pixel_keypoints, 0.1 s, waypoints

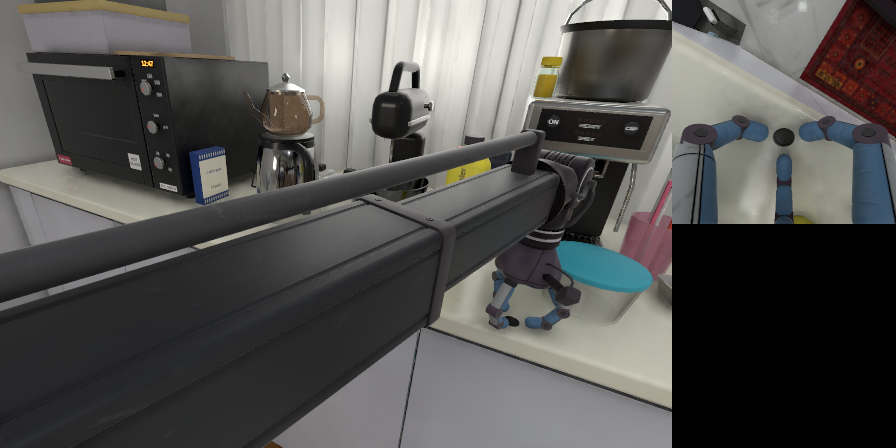R 292 161 573, -4 91 41, -89 -22 40, 37, tips 0 -27 132, 23 13 132, -23 14 132. Camera 1154, 4 -91 -41

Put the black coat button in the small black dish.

R692551502690652503655637500t500500500i500500500m500500500
